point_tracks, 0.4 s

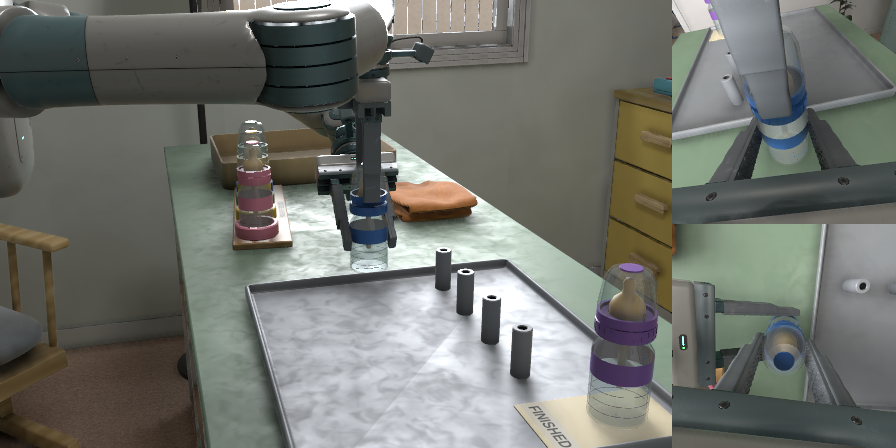R 48 -53 1161, 2 95 31, 11 31 -94, 53. L 51 22 1180, 13 74 -66, -99 6 -12, 56. Base. Camera 442, -2 -95 -31
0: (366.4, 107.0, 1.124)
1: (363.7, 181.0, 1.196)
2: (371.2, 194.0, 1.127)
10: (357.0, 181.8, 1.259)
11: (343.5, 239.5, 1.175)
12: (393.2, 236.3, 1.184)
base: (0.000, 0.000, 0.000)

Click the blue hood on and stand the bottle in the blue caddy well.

0: (366.2, 112.9, 1.126)
1: (364.2, 187.4, 1.193)
2: (370.5, 198.6, 1.135)
10: (357.0, 181.9, 1.259)
11: (345.7, 239.4, 1.175)
12: (391.1, 236.5, 1.184)
